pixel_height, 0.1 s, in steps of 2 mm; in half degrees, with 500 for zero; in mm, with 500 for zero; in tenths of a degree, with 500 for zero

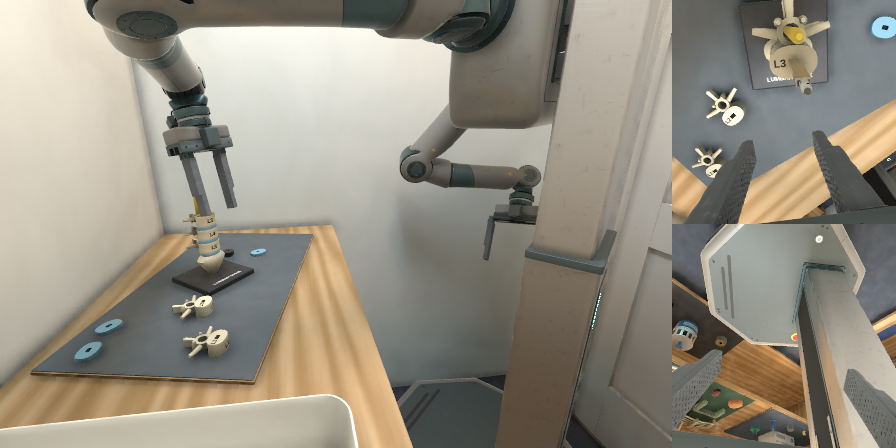R 513 425 923, -28 85 -45, 73 -12 -67, 128. L -256 184 698, 18 98 -10, 50 0 87, 60. Base. Camera 1192, -1 31 95, 100 2 0

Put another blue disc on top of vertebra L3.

R510258383 L218205504500500500500 B499491549
